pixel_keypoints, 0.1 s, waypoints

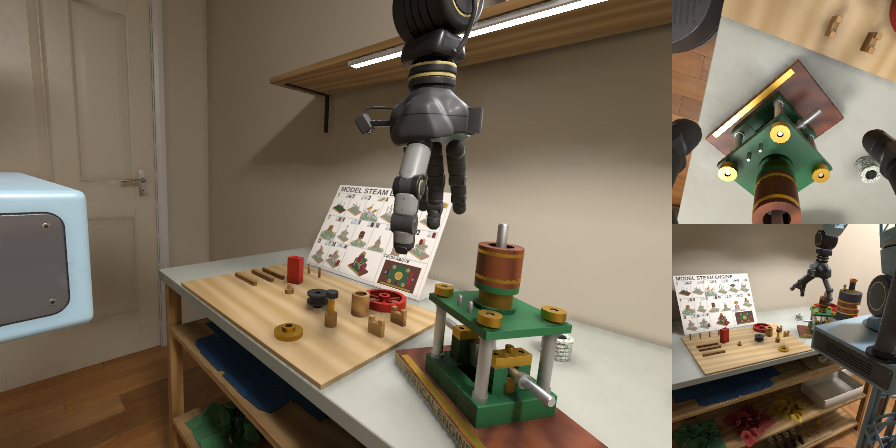R 120 0 457, -2 98 19, 48 -16 86, 130, tips 0 -79 176, 30 125 157, 0 75 178, -30 125 157. Camera 1096, 5 -99 -15

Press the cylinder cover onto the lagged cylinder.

R515428630507560648514529600t500511500i500500499m500483500r500500500
